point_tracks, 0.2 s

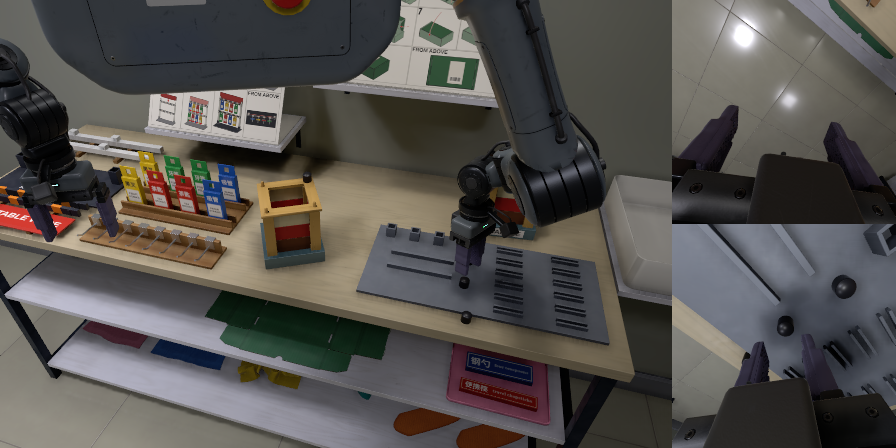R 287 86 1027, 3 85 52, 74 -37 56, 37. L -441 10 822, 1 79 61, 99 -8 9, 94. Base. Camera 1555, -1 -79 -61
0: (474.0, 214.9, 0.965)
1: (459.6, 268.2, 1.011)
2: (475.1, 257.2, 1.043)
10: (54.8, 169.0, 0.748)
11: (114.5, 226.0, 0.827)
12: (46.0, 231.4, 0.817)
base: (0.000, 0.000, 0.000)

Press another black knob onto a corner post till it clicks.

0: (476.1, 221.7, 0.962)
1: (459.2, 272.1, 1.018)
2: (474.5, 260.0, 1.049)
10: (54.9, 169.0, 0.749)
11: (114.5, 226.0, 0.827)
12: (46.0, 231.3, 0.817)
